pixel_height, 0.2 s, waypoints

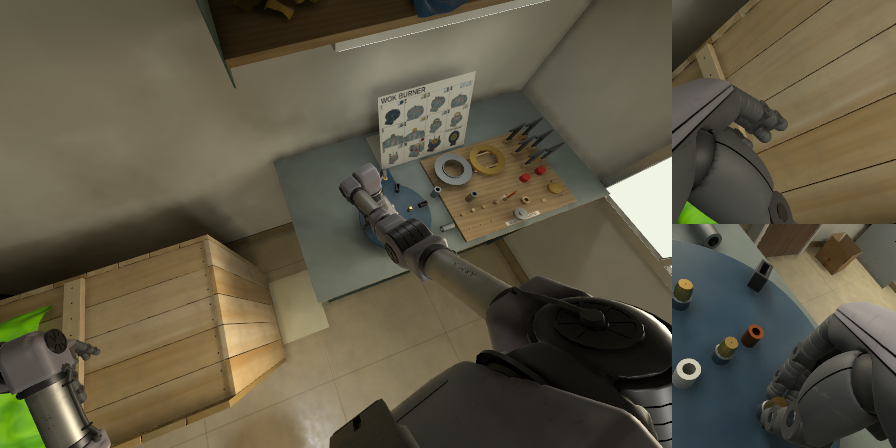R 183 879 364, 0 100 0, 69 0 -72, 4, tips 16 35 125, 21 56 126, 5 53 125, -12 43 56, -28 40 51. L -578 651 -118, 10 81 -57, 56 -52 -65, 96, tips 15 12 123, 26 -105 124, 5 -106 125, -16 -106 122, -40 -102 103. Base. Camera 943, 0 93 36, 100 0 0

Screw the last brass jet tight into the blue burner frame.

R382218064500500500496t500508498i499495499m500498500r500500500l500499501 L085373292 B500500500
